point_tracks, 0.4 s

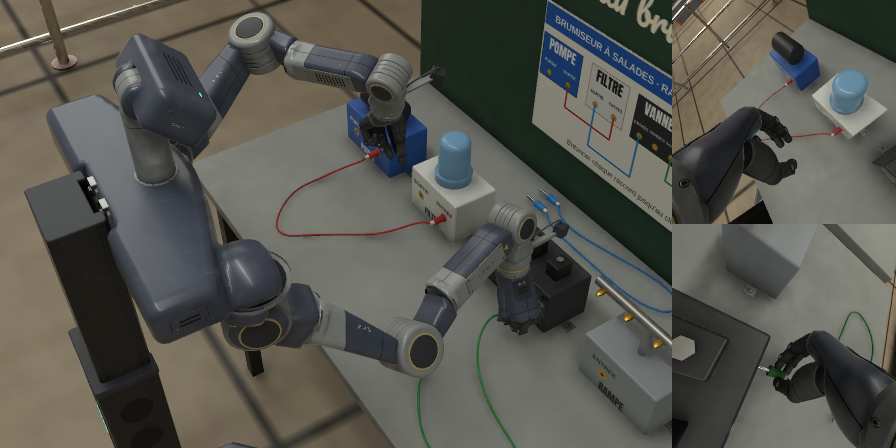R 349 176 1727, -9 40 91, 33 87 -35, 9, tips 15 36 124, 24 60 125, 6 60 125, -10 43 56, -22 42 51. L 122 -138 1747, 25 83 51, 33 42 -85, 25, tips 15 -27 124, 23 -66 125, 6 -66 125, -10 -40 66, -21 -39 59. Base. Camera 1393, -5 -72 -69
0: (530.3, 292.7, 1.617)
1: (509.3, 306.0, 1.732)
2: (515.3, 319.5, 1.722)
3: (0.015, 0.036, 0.124)
4: (0.024, 0.060, 0.125)
5: (0.006, 0.060, 0.125)
6: (-0.010, 0.043, 0.056)
7: (-0.022, 0.042, 0.051)
10: (383.0, 99.4, 1.687)
11: (400.6, 157.5, 1.729)
12: (392.0, 149.6, 1.766)
13: (0.015, -0.027, 0.124)
14: (0.023, -0.066, 0.125)
15: (0.006, -0.066, 0.125)
16: (-0.010, -0.040, 0.066)
17: (-0.021, -0.039, 0.059)
base: (0.000, 0.000, 0.000)

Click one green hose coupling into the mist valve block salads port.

0: (533.5, 290.9, 1.621)
1: (513.3, 306.4, 1.734)
2: (517.5, 315.6, 1.727)
3: (0.017, 0.046, 0.121)
4: (0.022, 0.053, 0.123)
5: (0.006, 0.055, 0.123)
6: (-0.011, 0.043, 0.056)
7: (-0.021, 0.041, 0.051)
10: (383.1, 99.4, 1.687)
11: (400.7, 157.5, 1.729)
12: (392.1, 149.6, 1.766)
17: (-0.022, -0.039, 0.059)
